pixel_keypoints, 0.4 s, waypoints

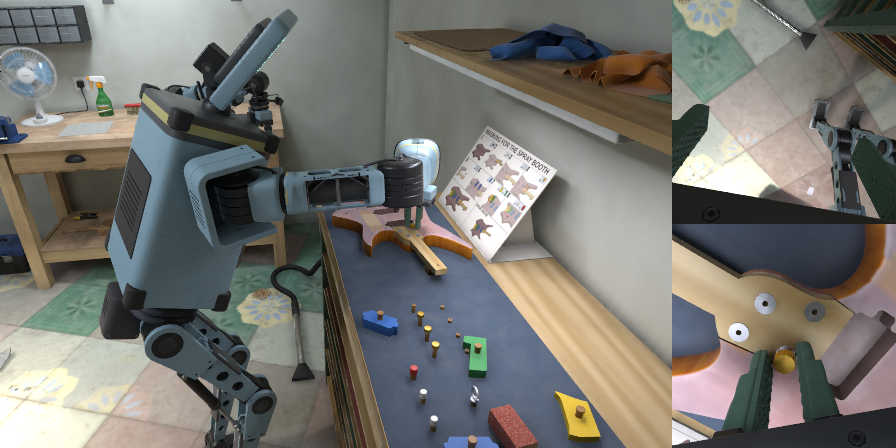R 223 -1 1376, 2 89 46, -86 -22 45, 20. L -261 -293 1701, 2 88 47, 50 39 -77, 110. Base. Camera 711, -2 -89 -46

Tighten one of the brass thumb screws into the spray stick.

R578441500582500499569496501 L423327500 B500500500
